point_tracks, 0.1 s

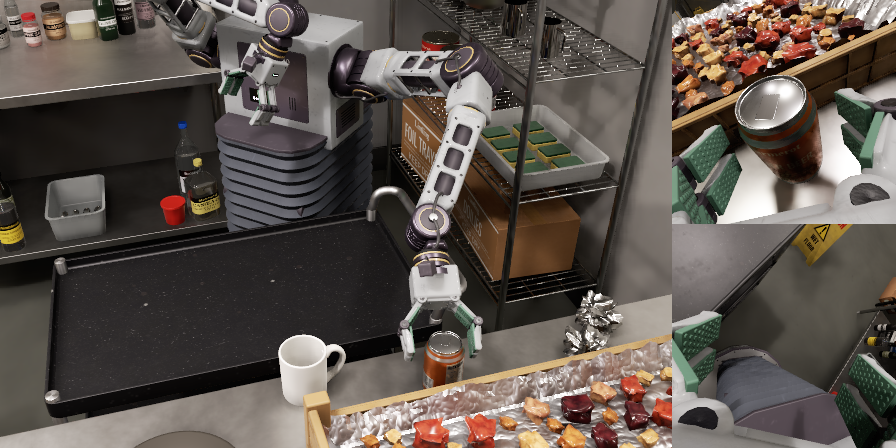R -214 -262 1692, -47 77 44, -62 -64 45, 112. L 179 215 1243, 6 89 -45, -100 4 -4, 98. Camera 951, -2 -83 -55
0: (264.1, 63.1, 1.640)
1: (258.0, 125.1, 1.662)
2: (225.2, 92.0, 1.721)
10: (433.3, 284.5, 1.297)
11: (406.5, 352.7, 1.241)
12: (476.5, 349.2, 1.246)

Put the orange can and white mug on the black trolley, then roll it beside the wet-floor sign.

0: (264.4, 62.9, 1.640)
1: (258.3, 124.9, 1.662)
2: (225.4, 91.8, 1.721)
10: (435.0, 294.4, 1.284)
11: (408.0, 363.7, 1.228)
12: (478.7, 360.2, 1.232)
